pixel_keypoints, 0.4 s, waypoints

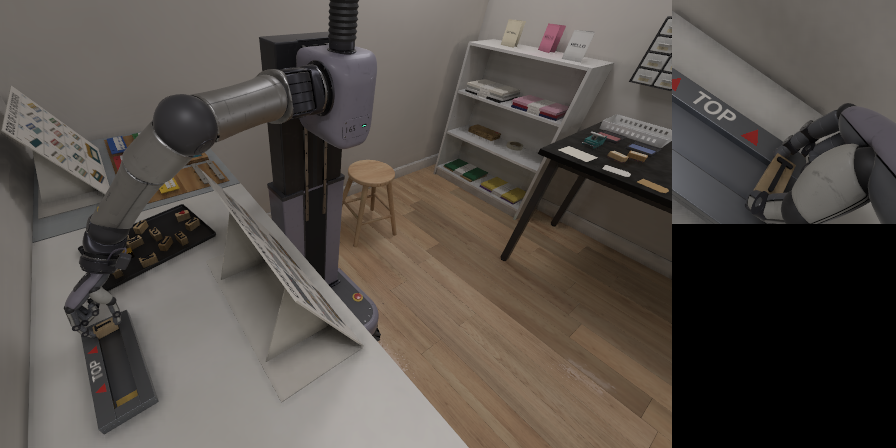R -464 205 633, 27 88 38, -77 44 -46, 19, tips 13 17 104, 13 60 105, 5 38 53, -8 36 47. Base. Camera 1416, 4 -78 -63

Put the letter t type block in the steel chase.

R241575518277646506263655515t501513497i501487497m500500500r500500500 B500500500
